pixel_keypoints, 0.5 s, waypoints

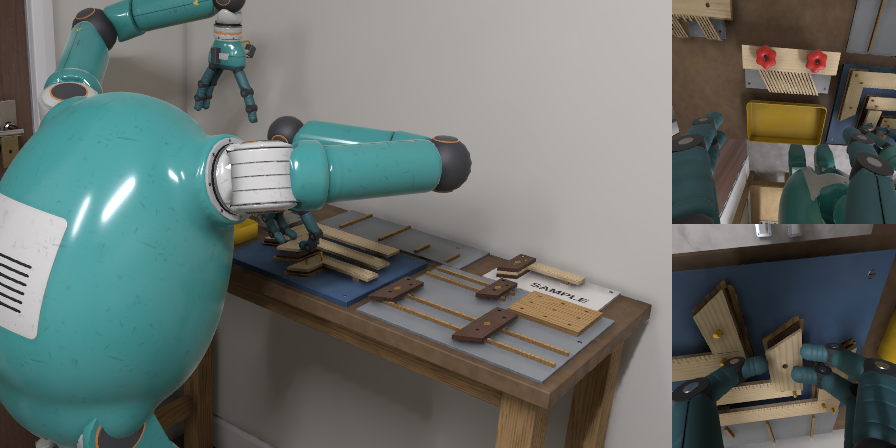R -81 40 1676, 3 85 52, -75 -32 58, 26, tips 0 -24 130, 12 23 131, -12 14 128. L -231 -243 1819, -6 94 34, 79 25 -56, 126, tips 0 75 145, 12 -74 147, -12 -74 147. Base. Camera 640, 5 -94 -34

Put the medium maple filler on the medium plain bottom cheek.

R454450501464535503453527498t500507497i500488494m500500500 L391243500416337500367319500 B499500500
